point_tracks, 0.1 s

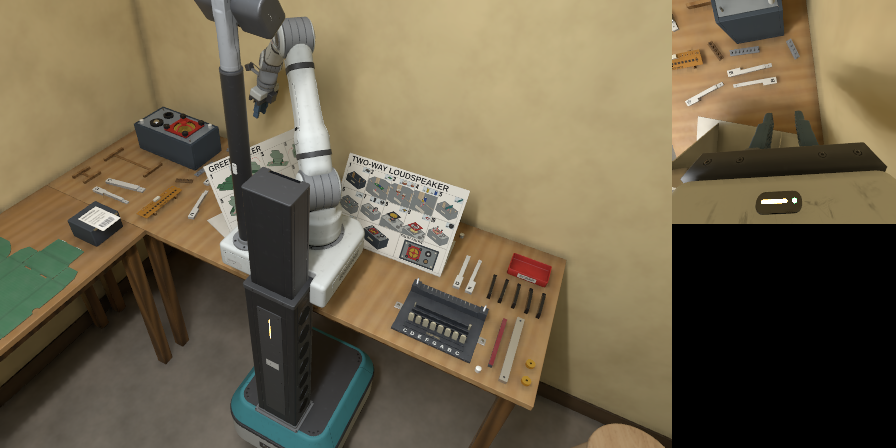R -283 -414 1802, -29 59 75, 53 -55 64, 30. Base. Camera 2012, 5 -73 -68
0: (264.6, 85.3, 1.712)
1: (254.5, 114.1, 1.786)
2: (263.1, 108.6, 1.818)
base: (0.000, 0.000, 0.000)

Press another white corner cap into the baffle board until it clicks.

0: (277.5, 85.9, 1.685)
1: (267.1, 115.7, 1.758)
2: (275.2, 110.0, 1.790)
